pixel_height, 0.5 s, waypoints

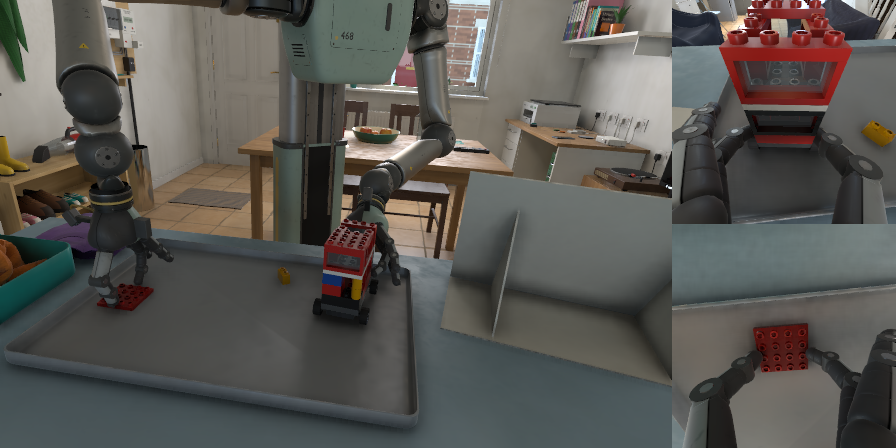R -341 381 595, 0 100 0, 16 0 99, 50, tips 0 -35 145, 23 101 131, 0 33 147, -23 100 131. L 60 362 673, -21 44 -88, -96 7 26, 58, tips 0 39 145, 23 -77 145, 0 -36 147, -23 -78 145. Base. Camera 410, 2 38 92, 100 -6 0

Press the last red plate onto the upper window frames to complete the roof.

R125285029500501499474t500508500i500502498m500491500r500503497 L355266048500500499485t500482496i500499499m500529493r500500500 B500500500
